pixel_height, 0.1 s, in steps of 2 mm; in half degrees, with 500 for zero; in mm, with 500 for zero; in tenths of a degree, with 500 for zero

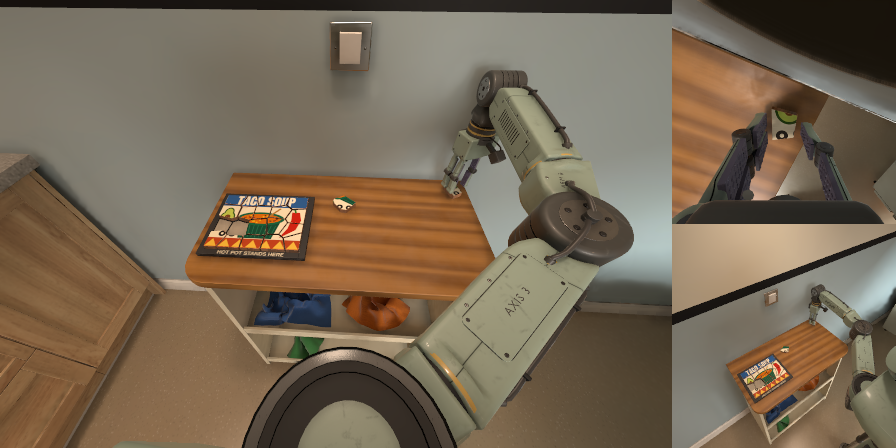R 342 450 559, -1 100 0, 95 1 32, 43. Base. Camera 1341, 0 75 66, 100 0 0

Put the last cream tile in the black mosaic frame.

R455184440500500500500
